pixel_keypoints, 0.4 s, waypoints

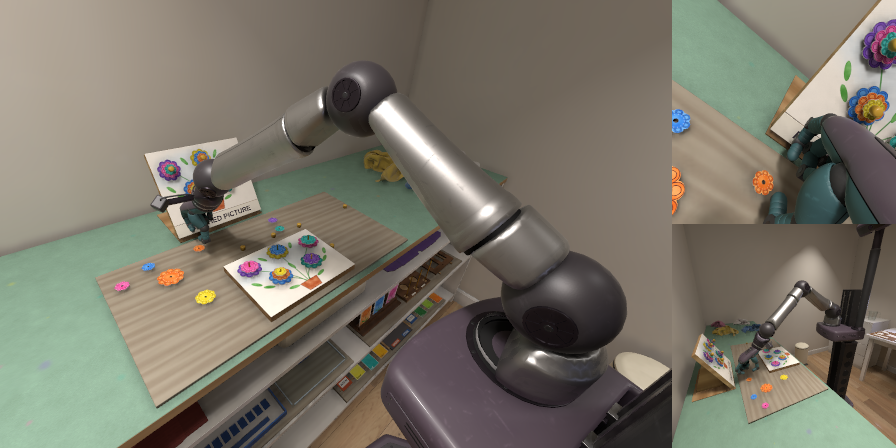R -356 34 779, -8 83 55, -71 -44 55, 22, tips 17 21 106, 17 72 107, 6 43 74, -10 40 66, -21 39 59. Base. Camera 542, 9 -83 -56

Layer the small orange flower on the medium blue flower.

R357480533369544529361530533t500500500i500500500m500500500r500500500l499500500 B500500500
